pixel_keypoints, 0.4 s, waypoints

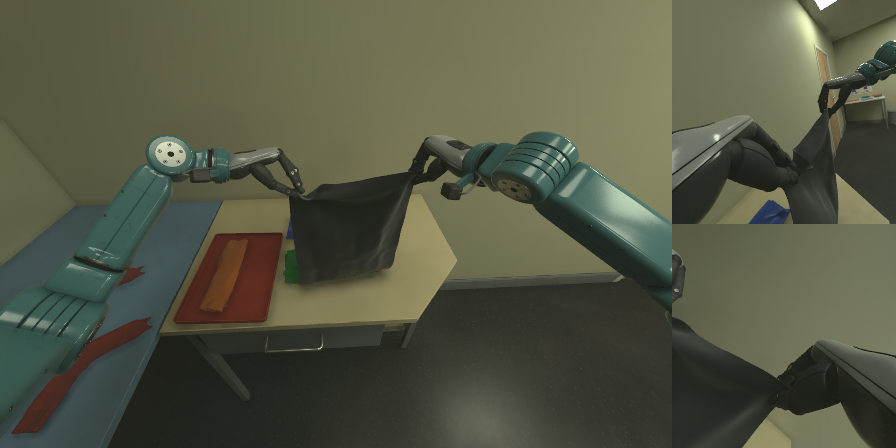R 167 -99 515, -24 34 91, -18 -93 31, 0, tips 16 41 125, 23 51 126, 4 48 126. L -82 -70 514, 66 61 43, -56 79 -26, 0, tips 14 -39 125, 19 -51 126, 4 -49 126. Base. Head 0 41. Camera 1447, 0 -75 -66

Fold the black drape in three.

R620392482581453484578436488t502522491i497486494m501492496 L414403485457471485463460485t503476490i500514494m501508496 B500500500
